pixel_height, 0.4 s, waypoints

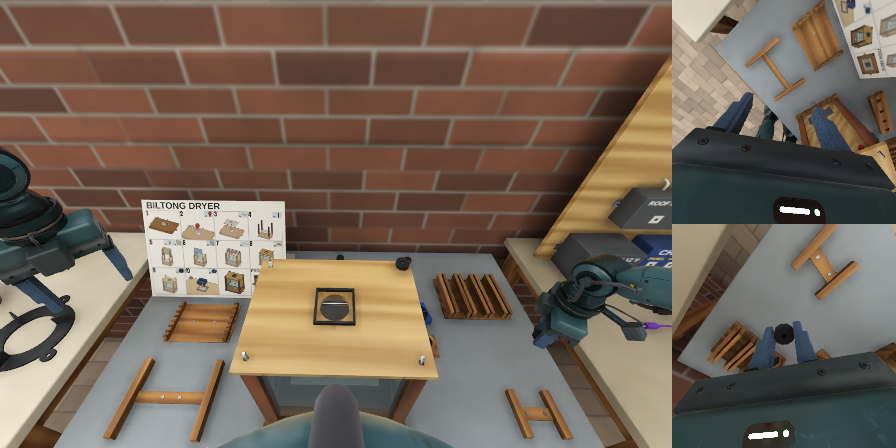R 450 565 291, 0 100 1, -53 1 -85, 26. L -390 351 262, 0 100 0, 77 0 64, 82. Base. Head 0 40. Camera 712, 0 64 77, 100 0 0

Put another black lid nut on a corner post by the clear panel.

R556307282499455501490 L091286361 B500500500 E500500
